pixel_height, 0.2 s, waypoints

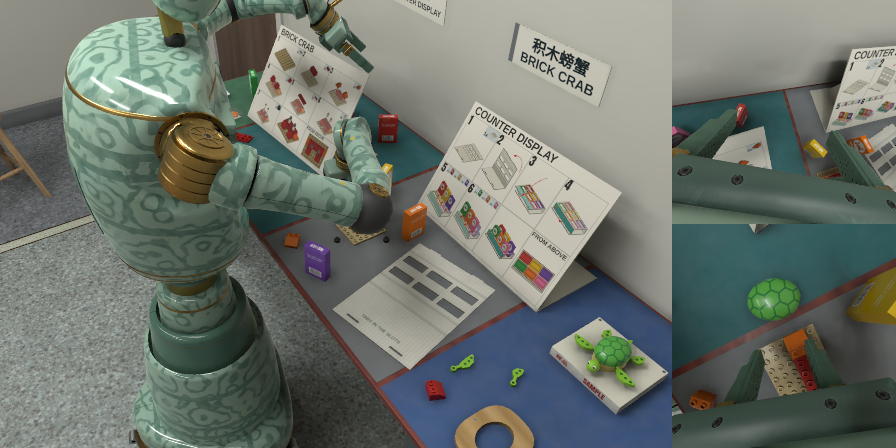R 19 894 1137, -7 97 22, 95 0 31, 49. L 66 624 1349, 70 71 9, 12 0 -99, 108. Base. Camera 956, 0 66 75, 100 0 0

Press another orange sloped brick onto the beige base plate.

R327196068499551500500 L363055332500499500500 B500501500
